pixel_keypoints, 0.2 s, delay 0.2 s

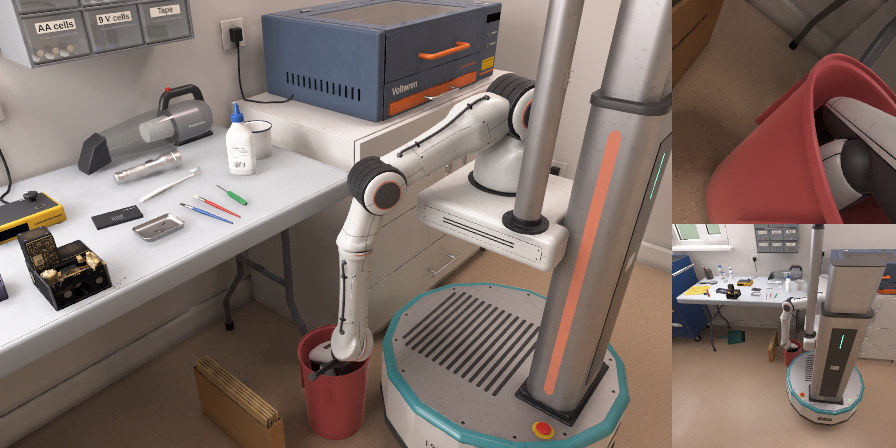R -15 469 1489, 13 87 48, -53 -35 77, 28, tips 21 42 177, 30 91 178, 6 92 178, -17 90 173, -40 94 155. Camera 1279, -2 -86 -50

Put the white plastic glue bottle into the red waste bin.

R487688491497741494489729489t500501499i500499500m500499500r500501500l501500500
